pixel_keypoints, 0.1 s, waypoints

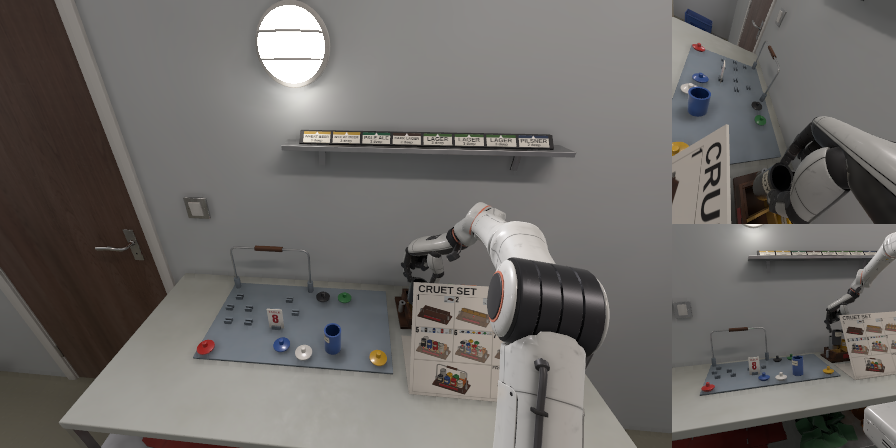R 265 184 916, 1 88 48, -70 -33 63, 27, tips 21 33 176, 22 99 178, 9 64 89, -14 60 80, -31 59 72. Base. Camera 785, 0 -87 -49

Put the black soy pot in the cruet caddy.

R589539504588589509579583498t501515497i502485497m500500500r500500500l501500500 B500500500
